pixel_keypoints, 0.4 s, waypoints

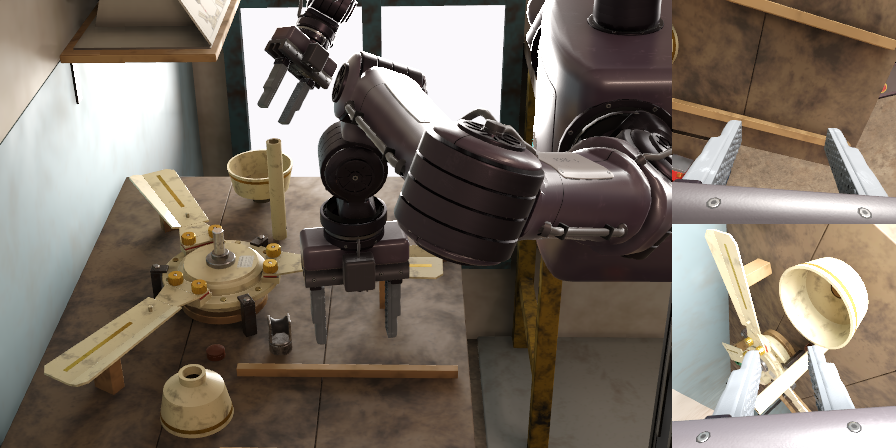R -94 -181 1743, -42 87 -27, 64 49 59, 38. L 22 114 1227, 3 86 51, 99 -9 9, 67. Base. Camera 861, -3 -86 -50

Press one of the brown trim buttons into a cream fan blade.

R440256530404334524411358534 L517514500 B500500500
